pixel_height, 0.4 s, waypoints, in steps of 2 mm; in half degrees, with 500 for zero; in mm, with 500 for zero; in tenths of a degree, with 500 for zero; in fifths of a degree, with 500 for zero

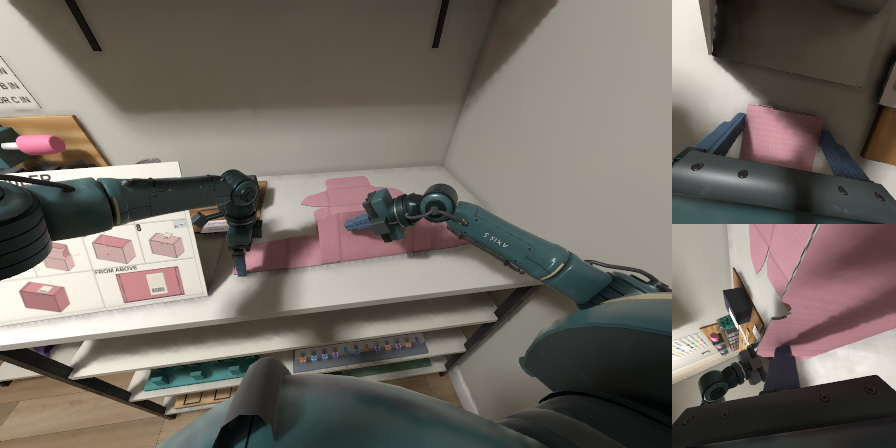R 37 368 415, -76 57 33, 52 83 -22, 0. L -241 456 394, -18 98 -3, -14 1 99, 102. Base. Head -15 41. Camera 1291, 0 66 75, 100 0 0

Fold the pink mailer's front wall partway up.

R351227463500501500500 L245254417500503500486 B500500500
